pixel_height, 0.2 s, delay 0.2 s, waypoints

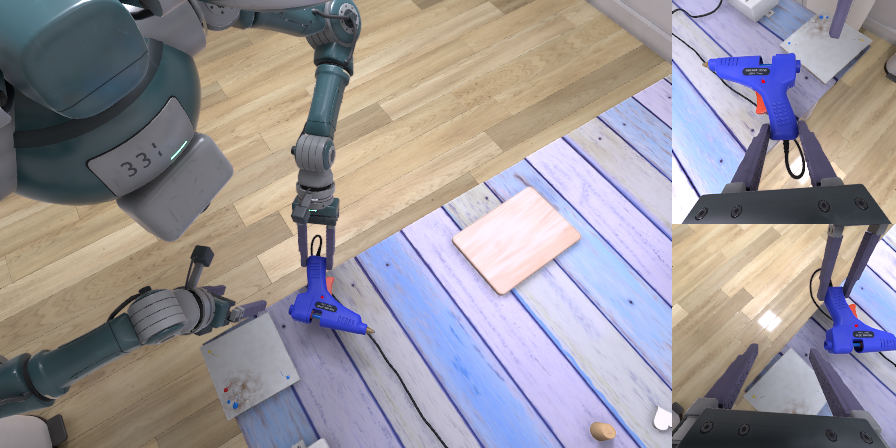R -198 748 223, 22 90 37, 93 -8 -36, 75. L -62 789 309, -3 84 -54, -99 6 16, 40. Camera 865, -3 90 44, 100 3 0

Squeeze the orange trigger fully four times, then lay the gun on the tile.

R242295115500500500500 L275271077502545496490
